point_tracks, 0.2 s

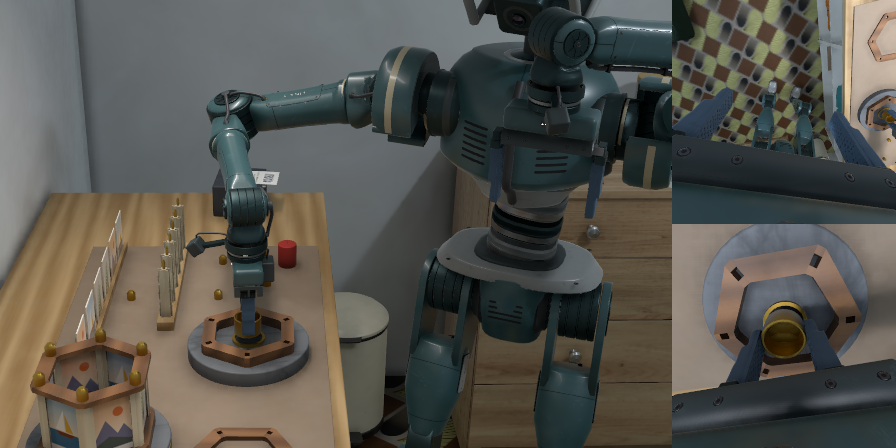R -150 162 1689, -2 91 42, -13 -42 90, 45. L 261 -31 1262, -2 91 42, -93 -18 33, 110. Base. Camera 934, 2 -91 -42
0: (245.5, 255.1, 1.638)
1: (247.7, 328.3, 1.660)
2: (245.6, 308.8, 1.718)
10: (552.1, 107.6, 1.212)
11: (491.2, 189.7, 1.284)
12: (593.3, 206.9, 1.241)
base: (0.000, 0.000, 0.000)

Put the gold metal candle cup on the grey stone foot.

0: (245.4, 256.5, 1.640)
1: (247.5, 329.1, 1.663)
2: (245.5, 310.8, 1.718)
10: (552.2, 107.6, 1.212)
11: (491.2, 189.7, 1.284)
12: (593.4, 206.9, 1.241)
